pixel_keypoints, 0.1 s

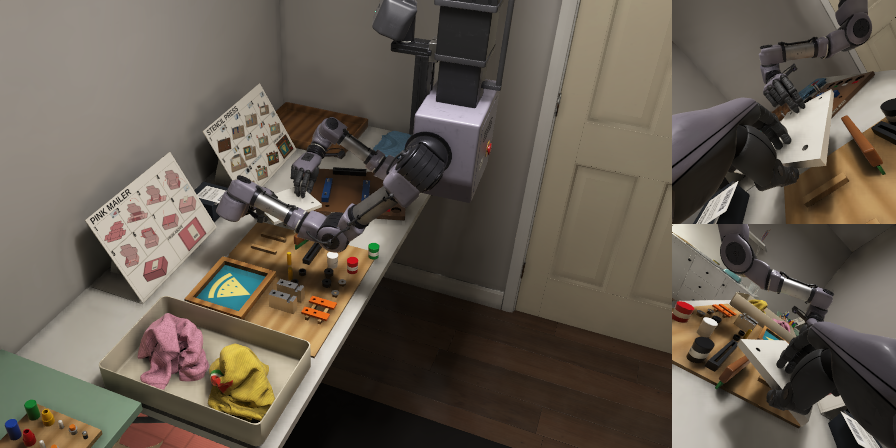R -107 -102 2385, -21 96 18, -38 9 -92, 33, tips 16 19 125, 22 67 125, 5 68 124, -12 43 56, -28 40 51. L -214 -41 2301, 20 47 86, -40 84 -37, 33, tips 13 -20 124, 22 -67 124, 5 -68 124, -12 -43 55, -28 -40 51. Base. Camera 1450, 1 -81 -59

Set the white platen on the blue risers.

R475401499470453496465454502t500515497i500500500m500498500r500500500l500500500 L423450501432487502437471499t503485497i500501500m500501500r500501501l500501501 B499510430
